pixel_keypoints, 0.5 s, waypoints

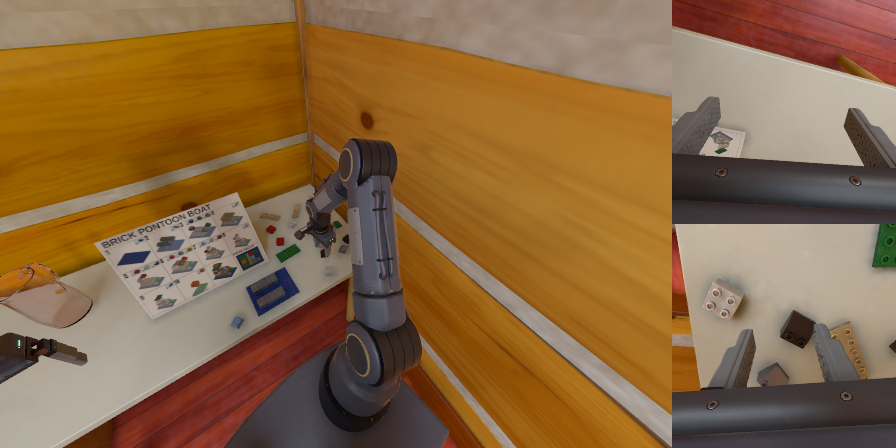R -54 96 878, 0 68 73, -68 -53 50, 51. L -538 289 403, 0 68 73, -74 50 -46, 110. Base. Camera 1524, 0 -68 -73

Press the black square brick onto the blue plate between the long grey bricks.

R510481593515517588503505581 L130718501 B500500500
